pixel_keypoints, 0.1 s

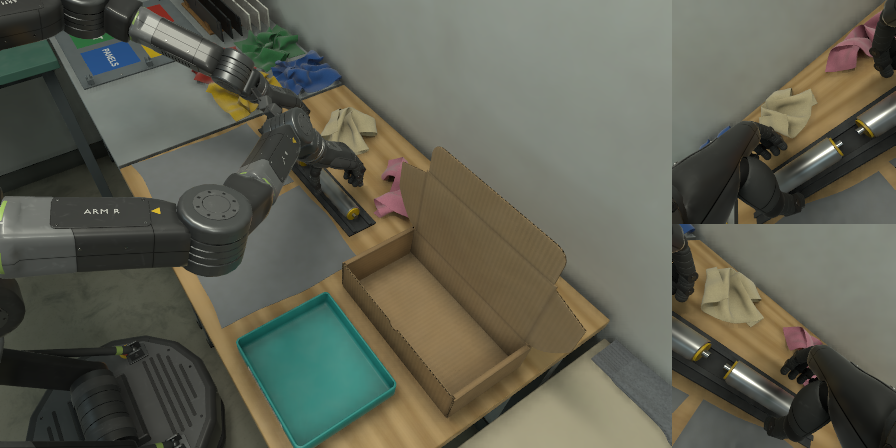R -6 -90 1114, 0 65 76, 84 -41 36, 61, tips 15 10 125, 21 85 125, 4 86 125, -12 86 122, -28 88 110. L -114 -217 1224, 0 65 76, -84 41 -35, 63, tips 15 -8 125, 21 -86 126, 4 -86 125, -12 -86 121, -28 -88 109. Base. Camera 841, 0 -65 -76

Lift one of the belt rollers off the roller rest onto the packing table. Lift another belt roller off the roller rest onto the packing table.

R496379510482452511511433508t500503500i500498500m500499500r500497500l500498500 L449306508439377510465361506t500497500i500504500m500503500r500503500l500502500 B500500500
